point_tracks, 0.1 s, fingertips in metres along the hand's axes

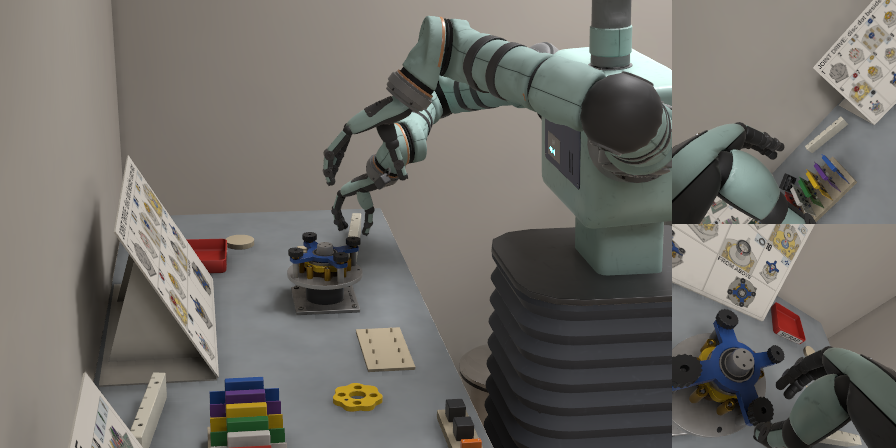R 34 6 2110, -1 94 34, -85 -19 50, 38, tips 13 14 105, 18 65 105, 3 64 105. L 42 -68 1533, -1 94 34, 99 -3 11, 81, tips 13 10 103, 18 -89 104, 3 -90 105. Base. Camera 859, 0 -94 -34
0: (353.5, 165.0, 2.069)
1: (365.9, 228.9, 2.095)
2: (339.8, 223.1, 2.124)
3 thumb: (0.013, 0.014, 0.105)
4 index: (0.018, 0.065, 0.105)
5 middle: (0.003, 0.064, 0.105)
10: (367.1, 87.3, 1.492)
11: (402.0, 172.4, 1.538)
12: (329.2, 174.5, 1.527)
13 thumb: (0.013, 0.010, 0.103)
14 index: (0.018, -0.089, 0.104)
15 middle: (0.003, -0.090, 0.105)
base: (0.000, 0.000, 0.000)

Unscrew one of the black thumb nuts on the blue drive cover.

0: (353.4, 170.9, 2.073)
1: (364.1, 234.2, 2.101)
2: (341.5, 229.2, 2.126)
3 thumb: (0.013, 0.016, 0.105)
4 index: (0.018, 0.064, 0.105)
5 middle: (0.003, 0.062, 0.105)
10: (366.9, 87.5, 1.492)
11: (401.8, 172.5, 1.538)
12: (329.0, 174.6, 1.527)
